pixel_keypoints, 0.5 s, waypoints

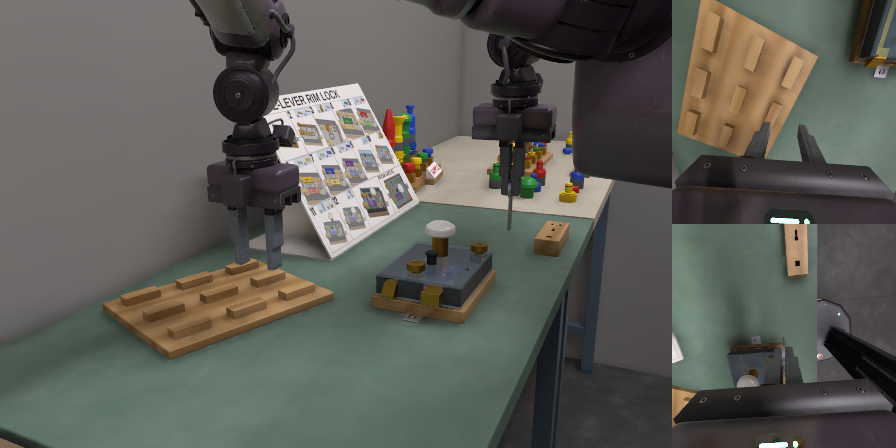R 262 -56 944, 4 95 31, 89 11 -45, 4. L -100 42 814, 3 96 28, 88 11 -46, 39. Base. Camera 1208, -2 -96 -28

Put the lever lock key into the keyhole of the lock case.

R636341393628472399642474400 L416411499 B500500500
